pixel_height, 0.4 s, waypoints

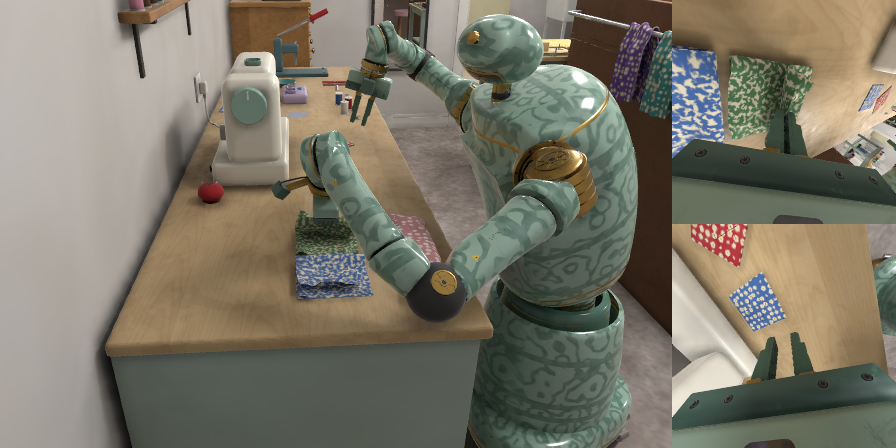R 60 413 1418, -26 97 0, 95 25 -18, 20. L -20 493 990, -1 84 55, -1 -55 84, 3. Base. Camera 686, 0 46 89, 100 0 0

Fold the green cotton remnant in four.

R358118272 L325234168503500500501
